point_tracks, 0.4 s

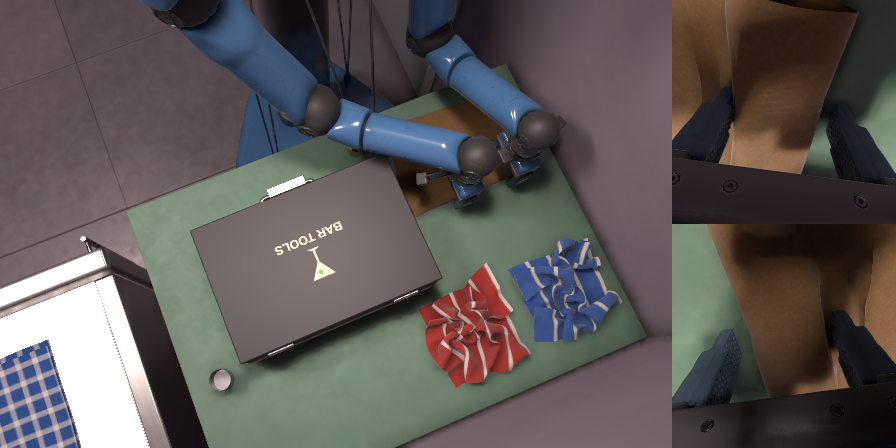R 255 -83 1373, -3 18 98, -38 -91 15, 78. L 375 -132 1390, -2 19 98, 39 91 -17, 79. Base. Camera 1339, 0 -22 -97
0: (463.8, 170.9, 1.255)
1: (460.6, 205.4, 1.366)
2: (442.0, 164.9, 1.381)
10: (520.9, 146.8, 1.272)
11: (513.9, 183.4, 1.381)
12: (494.6, 143.8, 1.398)
base: (0.000, 0.000, 0.000)

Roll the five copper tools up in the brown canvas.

0: (460.6, 167.1, 1.261)
1: (457.5, 200.8, 1.372)
2: (440.2, 163.5, 1.387)
10: (519.2, 143.3, 1.273)
11: (511.6, 178.5, 1.383)
12: (493.9, 142.0, 1.398)
